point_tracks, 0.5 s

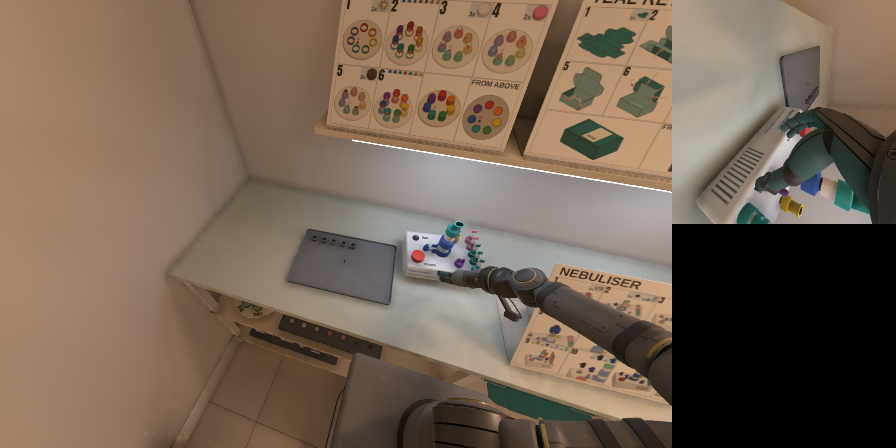R 354 156 722, 27 11 96, -96 -8 28, 70, tips 12 -2 104, 20 80 105, 5 80 105. Base. Head 17 49. Camera 735, 0 -66 -75
0: (466.1, 281.2, 0.607)
1: (473.3, 278.5, 0.709)
2: (439.7, 274.3, 0.734)
3: (0.012, -0.002, 0.104)
4: (0.020, 0.080, 0.105)
5: (0.005, 0.080, 0.105)
base: (0.000, 0.000, 0.000)
head: (0.299, 0.849)

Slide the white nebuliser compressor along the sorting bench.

0: (452.2, 293.3, 0.648)
1: (456.1, 283.2, 0.758)
2: (425.7, 283.8, 0.774)
3: (0.013, -0.002, 0.104)
4: (0.020, 0.081, 0.105)
5: (0.005, 0.081, 0.105)
